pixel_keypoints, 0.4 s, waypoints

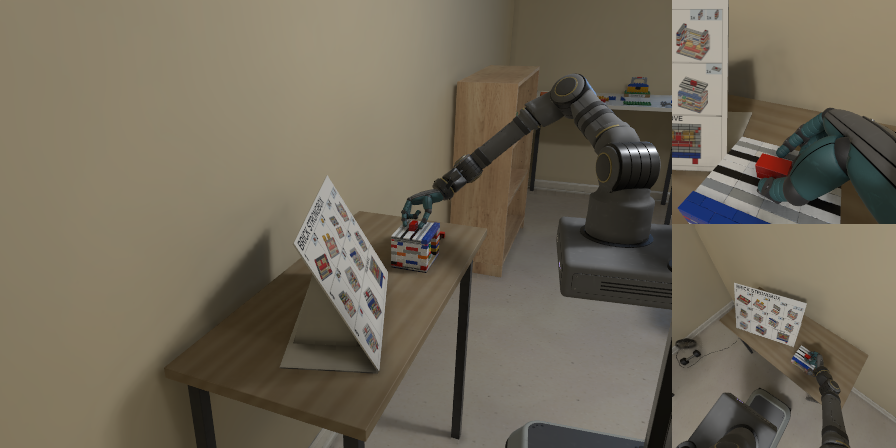R 205 0 1492, -28 90 -33, -91 -14 40, 17, tips 13 19 105, 13 60 106, 6 36 61. Base. Camera 654, -3 -93 -37

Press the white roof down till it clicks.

R586430496t500500500m500500501 B500500500
